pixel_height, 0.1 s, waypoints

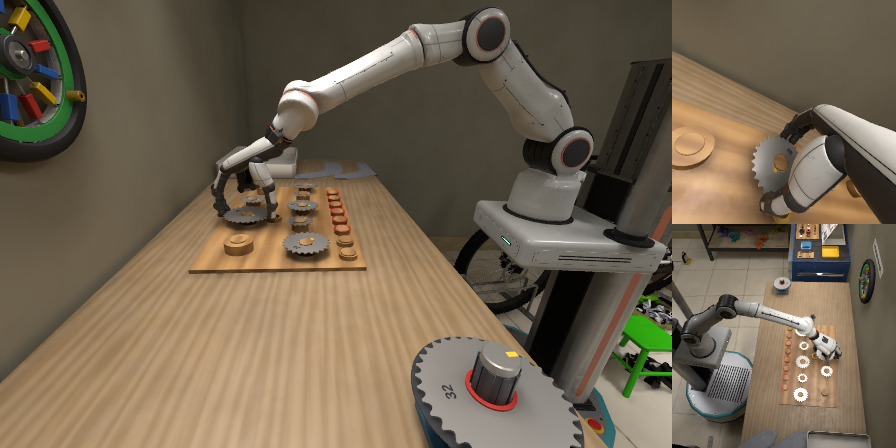R -217 279 720, -2 100 0, -98 -2 19, 108, tips 21 1 177, 34 131 178, 9 131 178, -14 57 86, -30 57 78. Base. Camera 319, 1 39 92, 100 -3 0

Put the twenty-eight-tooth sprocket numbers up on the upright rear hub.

R246210040500500500486t500508501i500495500m500497500r499501497l500501498 B500500500
